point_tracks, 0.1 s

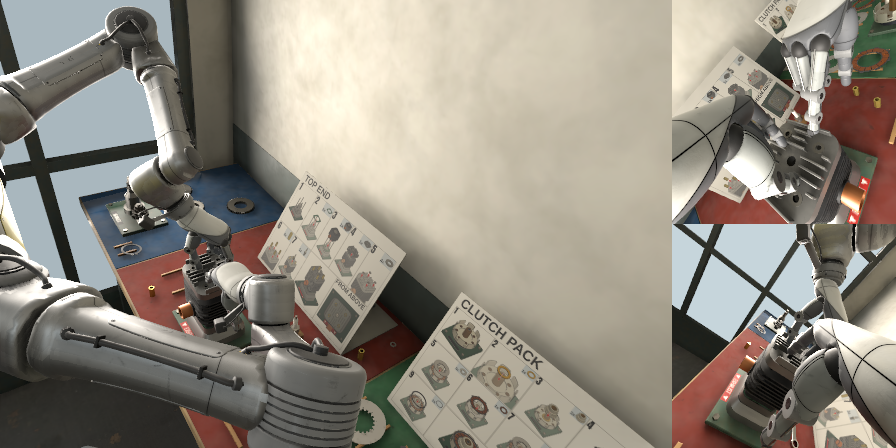R -239 165 963, -31 58 75, -51 -77 38, 74, tips 9 -10 133, 16 113 134, 7 47 81, -11 43 71. L -280 97 1040, -11 81 57, -99 -9 -7, 25, tips 14 -22 134, 17 -78 135, 7 -48 68, -11 -47 60. Base. Camera 1757, 11 -81 -58
0: (228.0, 273.0, 0.873)
1: (230.1, 320.9, 0.945)
2: (211.3, 283.4, 0.981)
3: (0.009, -0.010, 0.133)
4: (0.016, 0.113, 0.134)
5: (0.007, 0.047, 0.081)
6: (-0.011, 0.043, 0.071)
10: (208.6, 223.1, 0.971)
11: (200.6, 265.3, 1.038)
12: (221.0, 267.0, 1.041)
13: (0.014, -0.022, 0.134)
14: (0.017, -0.078, 0.135)
15: (0.007, -0.048, 0.068)
16: (-0.011, -0.047, 0.060)
base: (0.000, 0.000, 0.000)

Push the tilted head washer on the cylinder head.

0: (228.7, 273.0, 0.870)
1: (230.6, 321.2, 0.942)
2: (211.6, 283.3, 0.979)
3: (0.009, -0.011, 0.133)
5: (0.006, 0.047, 0.081)
10: (208.5, 222.4, 0.970)
11: (204.0, 265.0, 1.037)
12: (217.6, 266.1, 1.040)
13: (0.015, -0.045, 0.128)
14: (0.019, -0.055, 0.128)
16: (-0.011, -0.046, 0.060)
